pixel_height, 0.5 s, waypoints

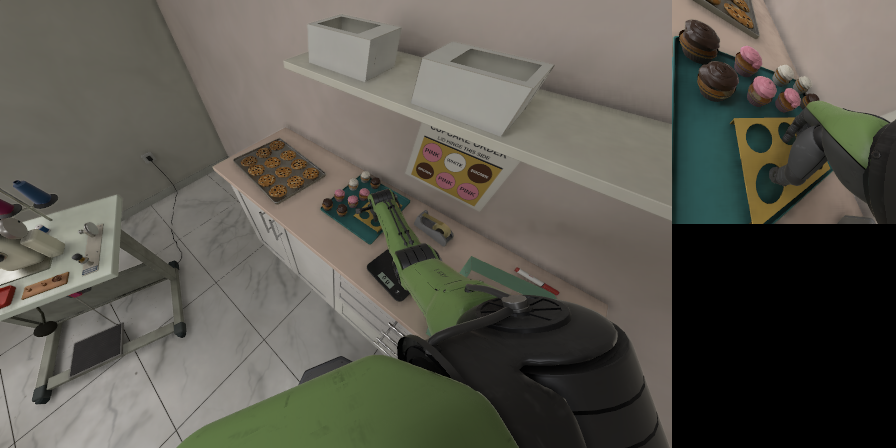R 163 737 599, 16 99 1, -5 0 100, 29, tips 15 16 124, 15 77 125, 6 43 74, -10 40 66. Base. Camera 766, 0 80 59, 100 0 0

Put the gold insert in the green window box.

R373213027500500500491t500506500i500493500m500500501r500499500 B500500500
